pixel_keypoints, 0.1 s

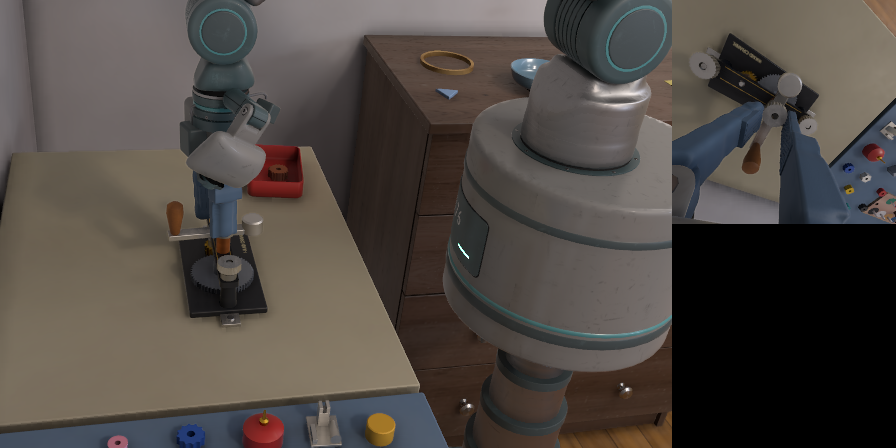R -140 0 1032, -6 88 47, 50 44 -75, 27. Base. Camera 652, 10 -85 -52

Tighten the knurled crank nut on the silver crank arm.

R383360503381485501379508502 B500500500
